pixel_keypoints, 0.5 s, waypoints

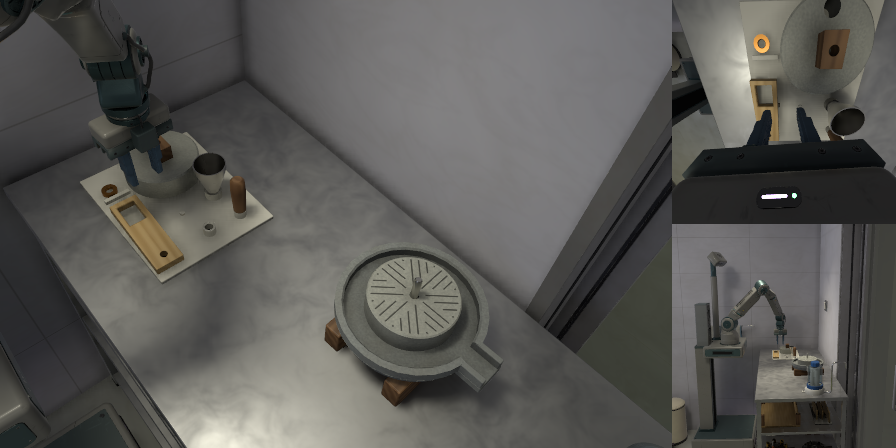R -316 -87 952, -6 65 76, 70 -52 49, 36. Base. Camera 807, 6 -64 -77

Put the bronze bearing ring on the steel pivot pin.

R248331561256427553278398558 B500500500
